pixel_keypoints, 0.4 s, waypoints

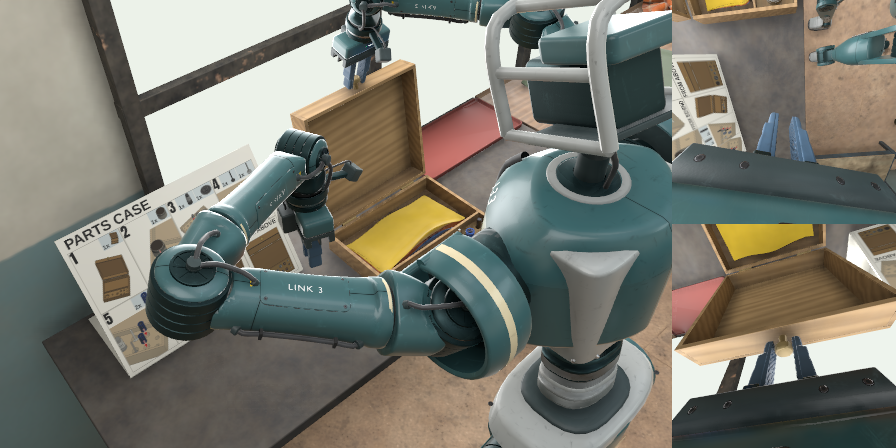R 39 -300 1410, -10 57 81, -77 47 -42, 24. L -39 49 1111, 5 72 69, 36 64 -68, 17. Base. Camera 1907, -5 -72 -69

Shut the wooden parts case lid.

R536219484535284484521294485 L470462500
